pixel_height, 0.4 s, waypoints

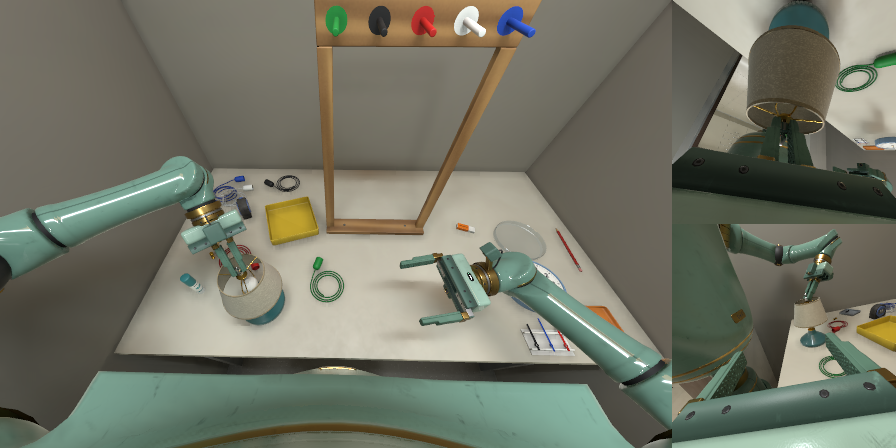R 163 449 170, -99 8 -14, -14 3 99, 110. L -220 459 225, 36 76 -54, 83 0 56, 11. Base. Camera 670, 0 80 61, 100 0 0

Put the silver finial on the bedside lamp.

R414289220 L238268208501520500496 B500500500
